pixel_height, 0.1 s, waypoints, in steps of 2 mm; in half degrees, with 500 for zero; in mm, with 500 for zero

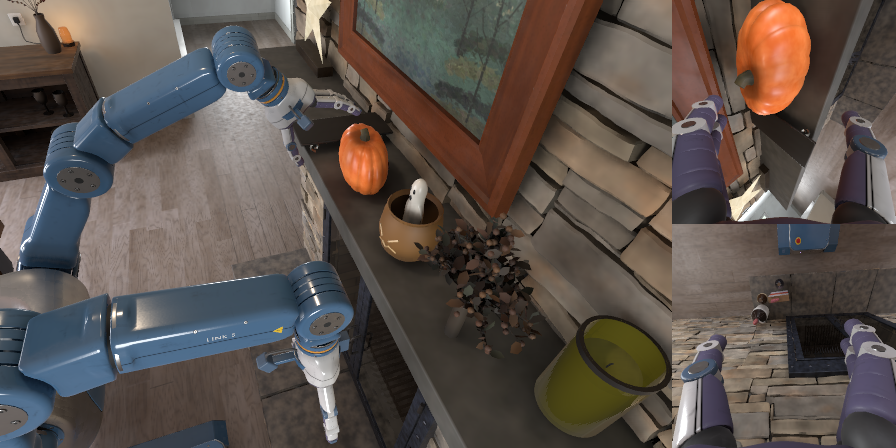R -7 628 281, 0 100 0, -34 0 94, 126, tips 0 -75 146, 12 74 147, -12 74 147. L -7 411 686, 56 74 37, -69 66 -28, 126, tips 0 75 145, 12 -74 147, -12 -74 147. Camera 1963, 3 69 72, 100 -4 0

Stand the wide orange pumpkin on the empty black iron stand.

R316385667500500500500 L328133778507508500500
